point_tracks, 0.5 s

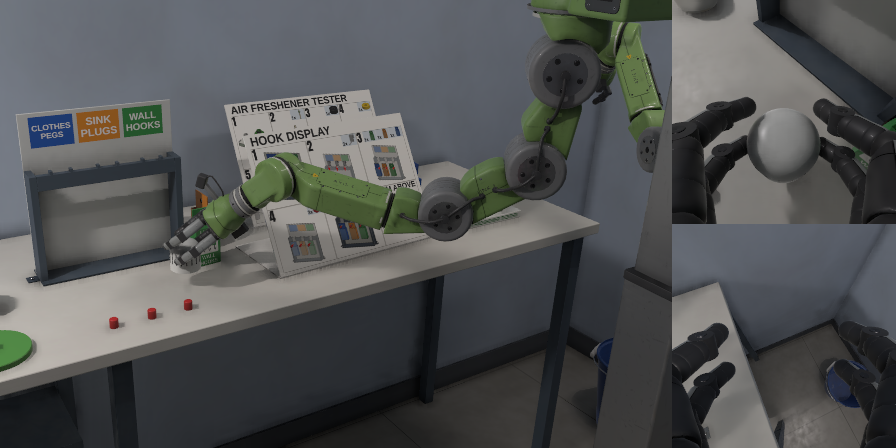R 623 -336 1988, -14 34 93, 99 -4 16, 88, tips 19 -52 147, 18 52 147, -18 52 147, -18 -52 147. L -302 41 1493, -79 51 33, 16 -36 92, 45, tips 19 31 147, 18 -30 147, -18 -34 147, -18 34 147. Base. Camera 691, 3 -93 -37
0: (596.4, 69.2, 1.877)
1: (555.7, 93.8, 1.979)
2: (594.7, 93.3, 1.997)
3: (0.019, -0.052, 0.147)
4: (0.018, 0.052, 0.147)
5: (-0.018, 0.052, 0.147)
6: (-0.018, -0.052, 0.147)
10: (226.1, 212.6, 1.453)
11: (185.7, 237.8, 1.523)
12: (174.3, 250.8, 1.463)
13: (0.019, 0.031, 0.147)
14: (0.018, -0.030, 0.147)
15: (-0.018, -0.034, 0.147)
16: (-0.018, 0.034, 0.147)
base: (0.000, 0.000, 0.000)

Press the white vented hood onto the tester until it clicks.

0: (596.4, 69.2, 1.877)
1: (555.6, 93.8, 1.979)
2: (594.8, 93.3, 1.997)
6: (-0.018, -0.052, 0.146)
10: (240.9, 164.6, 1.438)
11: (201.4, 191.4, 1.513)
12: (188.4, 202.3, 1.454)
14: (0.018, -0.031, 0.147)
15: (-0.018, -0.012, 0.142)
16: (-0.018, 0.013, 0.142)
